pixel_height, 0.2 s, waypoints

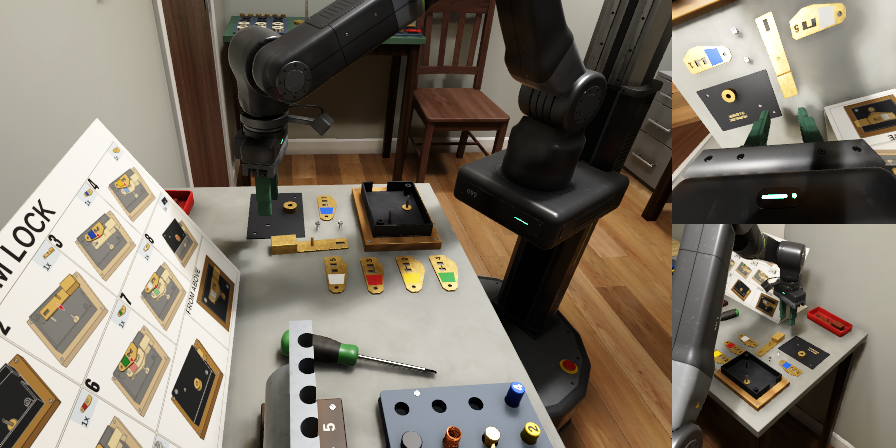R -97 398 619, -2 100 -1, -10 -1 -100, 40. Base. Camera 489, 2 58 81, 100 -3 0

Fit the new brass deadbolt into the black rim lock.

R285209079501475498500 B500500500
